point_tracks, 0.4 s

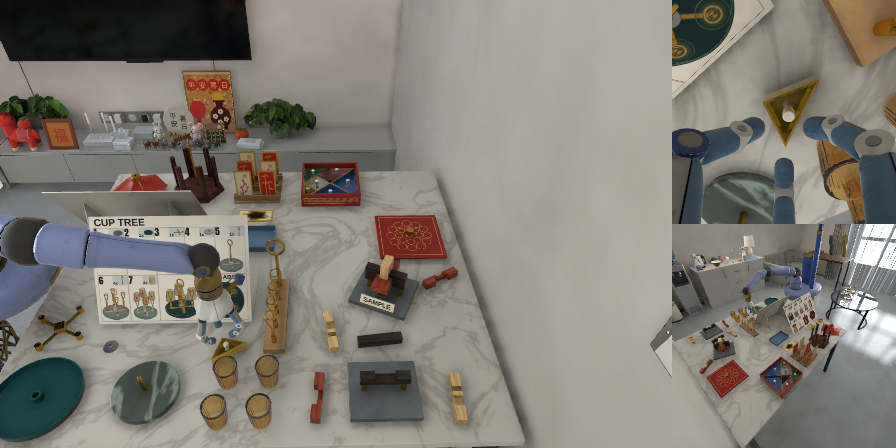R -290 271 1138, -1 77 64, 42 58 -70, 38, tips 0 -27 146, 23 13 146, -23 14 146. Base. Camera 1027, 0 -77 -64
0: (211.6, 299.3, 1.061)
1: (217.0, 322.3, 1.158)
2: (222.5, 339.6, 1.118)
3: (0.000, -0.027, 0.146)
4: (0.023, 0.013, 0.146)
5: (-0.023, 0.014, 0.146)
base: (0.000, 0.000, 0.000)

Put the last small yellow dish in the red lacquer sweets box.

0: (215.2, 306.1, 1.073)
1: (220.9, 328.6, 1.169)
2: (226.4, 345.7, 1.129)
4: (0.024, 0.014, 0.146)
